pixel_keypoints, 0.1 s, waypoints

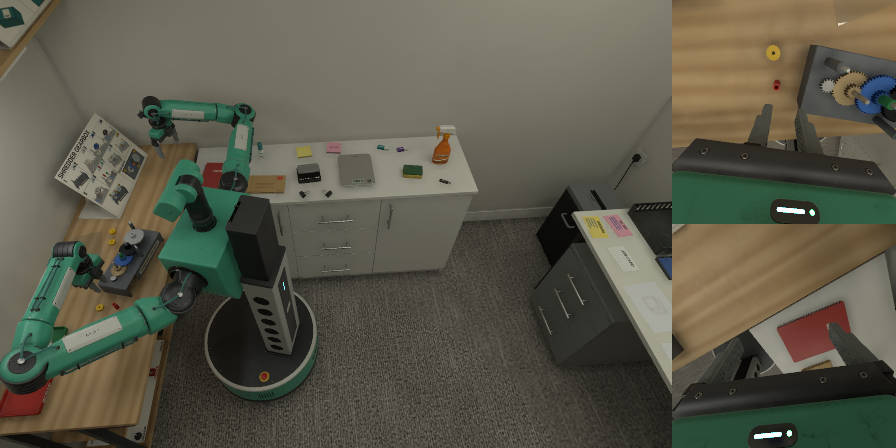R -745 -344 1778, 0 61 79, 28 -76 59, 110. L -841 217 1423, 0 61 79, 19 -78 60, 30. Base. Camera 1406, 0 -61 -79

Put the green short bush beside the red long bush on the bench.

R324351501326398501341370501 L249551503270568503262586503 B500501500
